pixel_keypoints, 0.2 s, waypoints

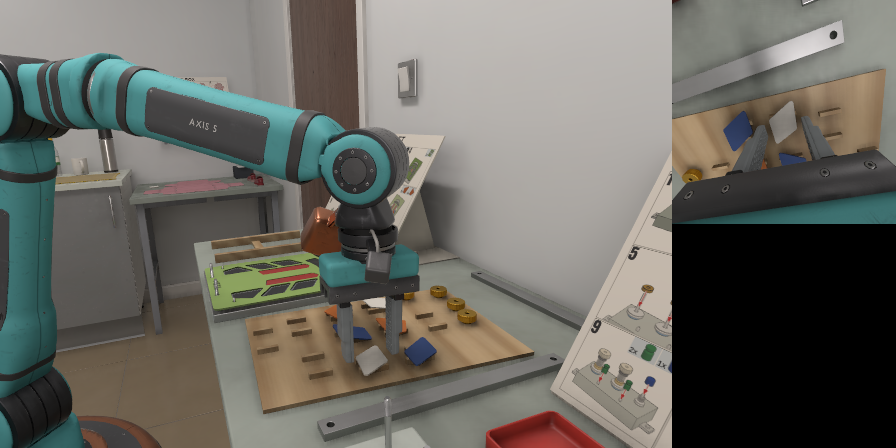R 43 152 544, 4 97 24, -96 10 -26, 48. Camera 310, -4 -97 -24

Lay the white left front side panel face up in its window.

R531550504558679503508694504
